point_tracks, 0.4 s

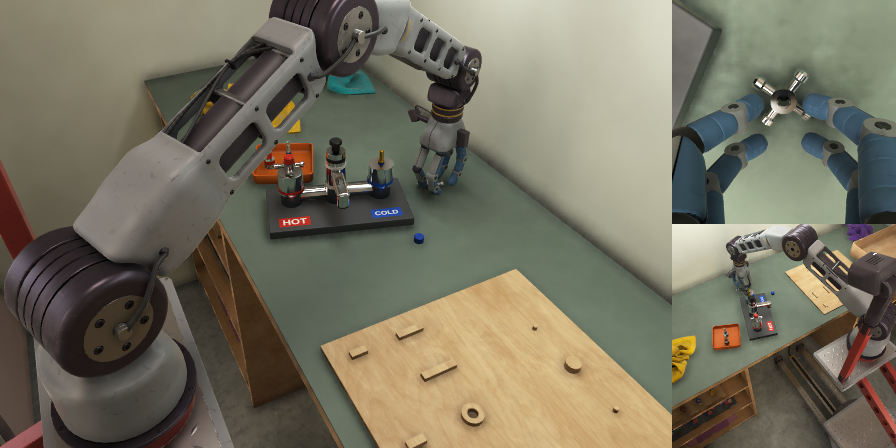R 212 -91 1152, 0 78 63, 73 -43 53, 30, tips 19 -23 147, 18 23 146, -18 23 146, -18 -23 146. Base. Camera 690, -1 -77 -64
0: (443.7, 128.7, 1.077)
1: (429.2, 184.3, 1.139)
2: (444.2, 174.9, 1.165)
3: (0.019, -0.023, 0.147)
4: (0.018, 0.023, 0.146)
5: (-0.018, 0.023, 0.146)
6: (-0.018, -0.023, 0.146)
base: (0.000, 0.000, 0.000)

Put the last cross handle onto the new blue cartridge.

0: (443.0, 133.8, 1.084)
1: (430.2, 187.7, 1.149)
2: (441.9, 180.4, 1.170)
3: (0.019, -0.016, 0.147)
4: (0.018, 0.018, 0.146)
5: (-0.018, 0.016, 0.146)
6: (-0.018, -0.018, 0.146)
